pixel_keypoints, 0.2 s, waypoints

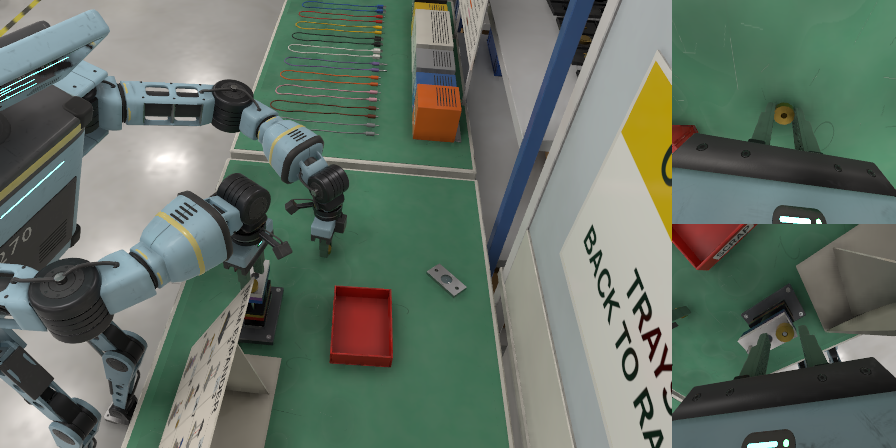R -165 104 1105, -3 71 70, -38 64 -66, 41. L -25 59 1387, -4 71 70, 26 -67 69, 25. Base. Camera 1041, 4 -71 -71

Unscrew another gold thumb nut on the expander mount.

R410521511423567510408599511 L490483501490526499487542503 B500500500
